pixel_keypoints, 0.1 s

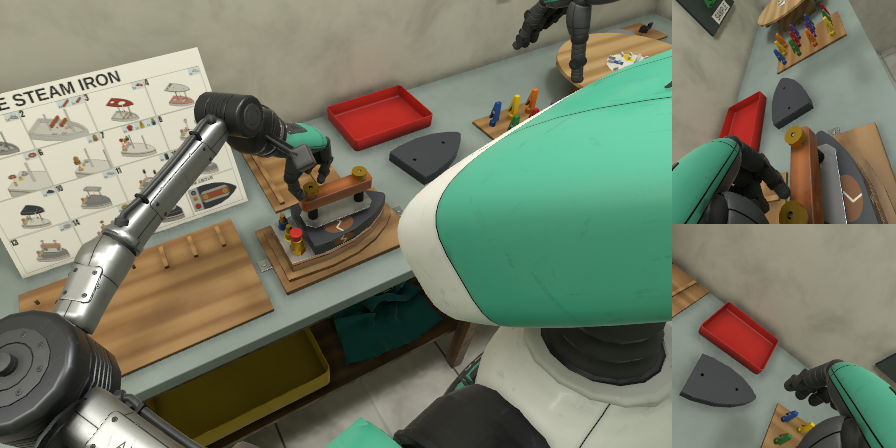R 325 -256 690, 2 66 75, -45 -66 60, 96, tips 15 -12 123, 21 106 124, 4 106 125, -13 107 122, -28 104 102. L -41 -63 728, 4 63 77, -65 60 -46, 19, tips 15 -23 124, 15 -71 125, 7 -44 74, -10 -40 66, -22 -39 60. Base. Camera 655, -2 -67 -75

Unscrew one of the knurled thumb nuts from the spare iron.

R739133501 L464352506465446512482437494t501491500i500505500m500500500r500500500l500500500 B500500500
